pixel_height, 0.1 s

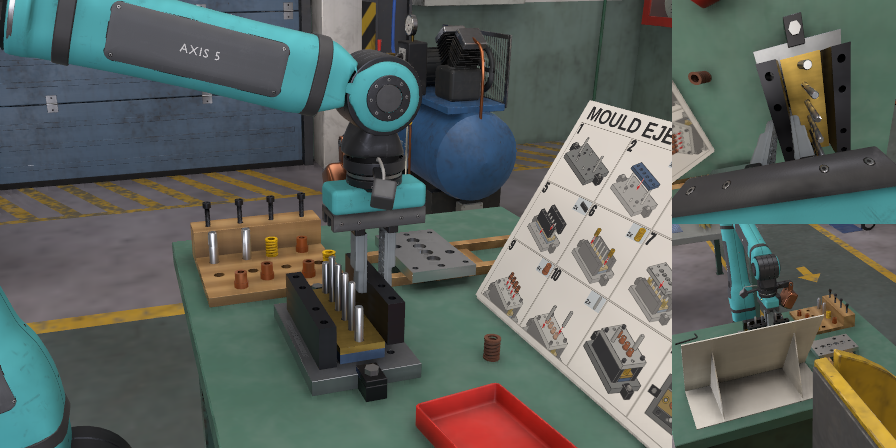R 41 350 784, 0 100 0, -96 0 -29, 20. Camera 431, 0 34 94, 100 1 0

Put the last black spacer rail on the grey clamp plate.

R371281078500500500480
